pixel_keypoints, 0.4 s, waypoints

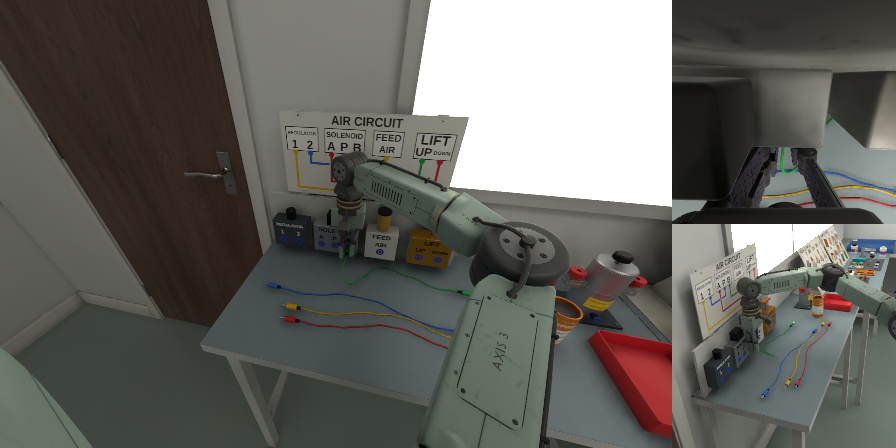R 32 74 698, -1 83 55, 98 12 -16, 12. Base. Camera 517, 0 -83 -55

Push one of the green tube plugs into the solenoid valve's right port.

R511484500503536502518539498 B500500500
